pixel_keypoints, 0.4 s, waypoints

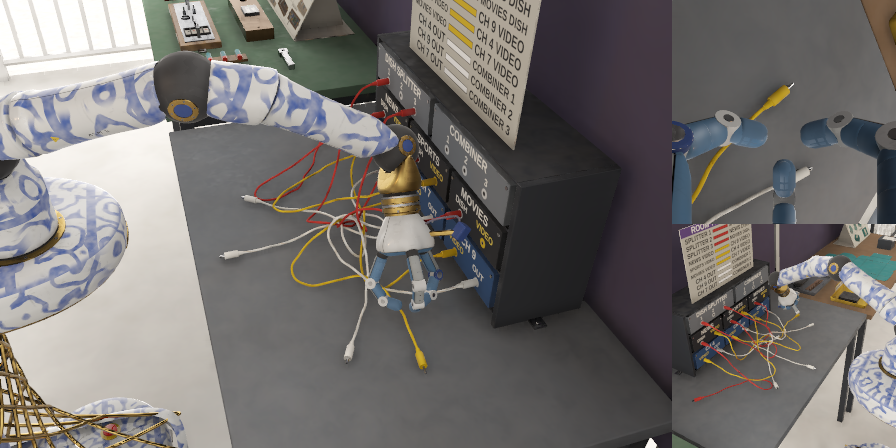R 118 133 1033, 11 99 5, -78 11 -61, 29, tips 0 -22 133, 19 11 133, -20 11 133. Base. Camera 1628, -1 -80 -60

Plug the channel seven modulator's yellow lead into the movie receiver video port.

R576592504594698508573710507t500500500i500500500m500500500
